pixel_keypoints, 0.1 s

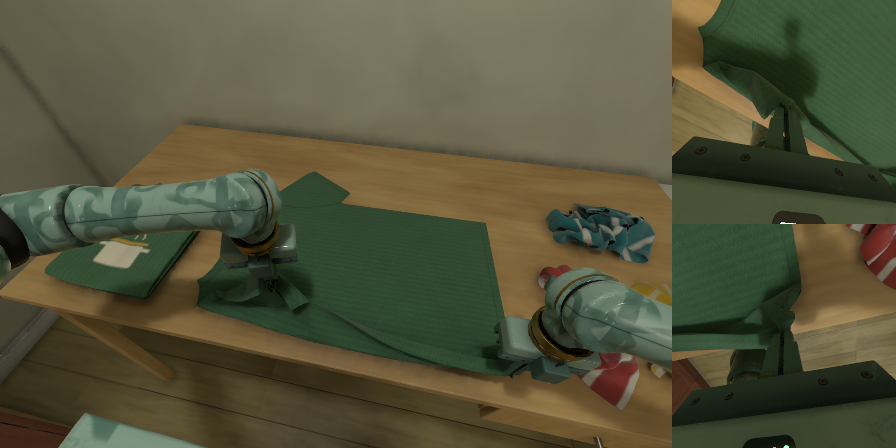R 294 235 487, 0 67 74, 98 16 -15, 3. L -122 89 545, -3 56 83, 99 -10 10, 4. Base. Head 12 48. Camera 1409, 0 -67 -74

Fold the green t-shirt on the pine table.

R717685476670722480682726481 L421520500442569500426571499 B513500499 E501500
